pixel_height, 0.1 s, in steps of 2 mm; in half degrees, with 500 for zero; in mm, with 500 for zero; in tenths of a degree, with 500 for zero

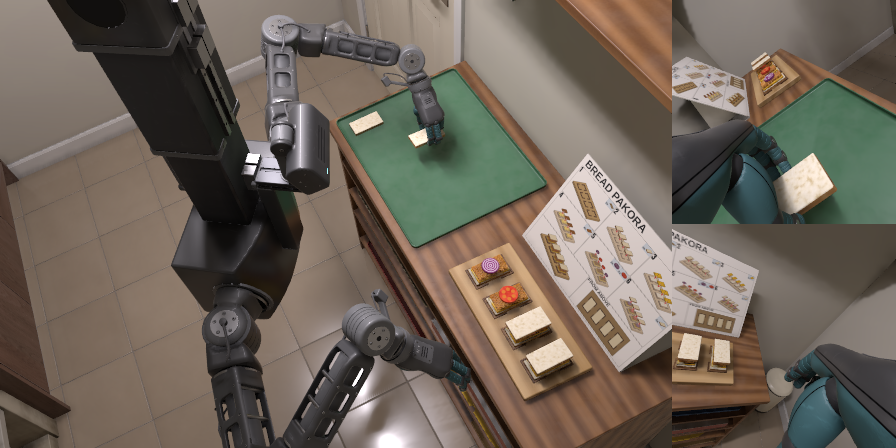R 3 1270 449, 0 100 0, 98 0 -21, 96, tips 15 -12 123, 21 106 124, 4 106 125, -13 107 122. L 40 1510 1222, 0 100 0, -41 0 91, 44, tips 15 -17 124, 24 -76 125, 6 -76 125, -10 -41 62. Base. Camera 2404, -12 84 53, 99 14 0

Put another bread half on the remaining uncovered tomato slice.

R432368567500500500500 L434147450500500500483t501489499i499506500m500505499r500499497
